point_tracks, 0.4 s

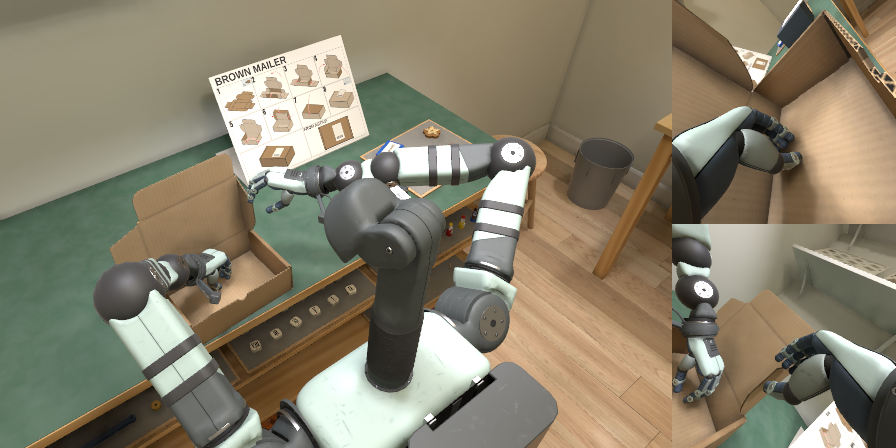R -155 -43 1112, -62 53 58, -77 -57 -30, 30, tips 11 17 104, 18 59 106, 2 60 106, -11 59 102. L -255 125 1210, 6 59 80, -37 76 -54, 16, tips 12 -25 105, 18 -53 106, 4 -53 105, -10 -53 102. Base. Camera 1753, 1 -72 -70
0: (293.3, 167.8, 1.042)
1: (269.6, 209.1, 1.119)
2: (249.9, 194.9, 1.105)
3: (0.011, 0.017, 0.104)
4: (0.018, 0.059, 0.106)
5: (0.002, 0.060, 0.106)
6: (-0.011, 0.059, 0.102)
10: (207.8, 249.3, 1.114)
11: (217.4, 285.6, 1.201)
12: (225.1, 272.6, 1.220)
13: (0.012, -0.025, 0.105)
14: (0.018, -0.053, 0.106)
15: (0.004, -0.053, 0.105)
16: (-0.010, -0.053, 0.102)
base: (0.000, 0.000, 0.000)

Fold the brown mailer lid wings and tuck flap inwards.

0: (268.5, 121.0, 0.986)
1: (251.6, 173.8, 1.060)
2: (230.2, 153.7, 1.061)
3: (0.012, 0.014, 0.104)
4: (0.018, 0.064, 0.106)
5: (0.003, 0.065, 0.105)
6: (-0.011, 0.063, 0.102)
10: (207.5, 253.4, 1.120)
11: (214.9, 293.3, 1.201)
12: (226.6, 273.6, 1.230)
13: (0.011, -0.007, 0.106)
16: (-0.011, -0.054, 0.103)
base: (0.000, 0.000, -0.001)
